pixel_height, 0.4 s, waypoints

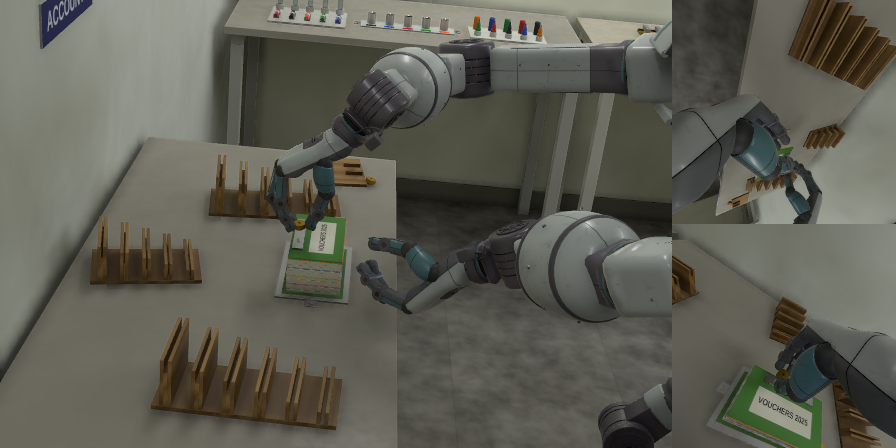R 2 785 1689, 1 100 -1, -100 1 5, 14, tips 22 40 153, 34 74 155, 9 74 154. L 124 757 1503, -77 -12 63, 19 -98 4, 22, tips 21 -37 153, 30 -80 155, 6 -79 155. Base. Camera 907, 4 42 91, 100 -8 0

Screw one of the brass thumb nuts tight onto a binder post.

R299224111500500500486t501508498i499494498m500497499 L373257150t500500500i500500500 B500500500
